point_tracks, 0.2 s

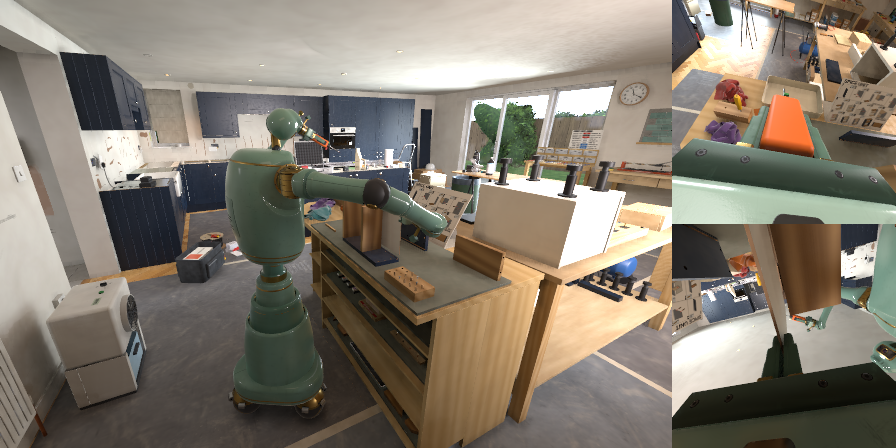R 271 -61 1195, -40 -31 86, -92 12 -38, 3. L -95 -526 1771, 79 34 51, 42 31 -85, 42. Base. Camera 1431, -1 -95 -32
0: (416.7, 216.8, 1.092)
1: (400.7, 208.4, 1.200)
2: (396.3, 208.9, 1.191)
10: (303.9, 130.3, 1.710)
11: (321.8, 140.2, 1.745)
12: (318.2, 139.6, 1.798)
base: (0.000, 0.000, 0.000)

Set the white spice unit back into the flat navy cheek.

0: (416.4, 217.0, 1.092)
1: (400.2, 208.3, 1.199)
2: (396.3, 208.8, 1.191)
10: (303.8, 130.2, 1.709)
11: (321.4, 140.0, 1.748)
12: (318.4, 139.5, 1.793)
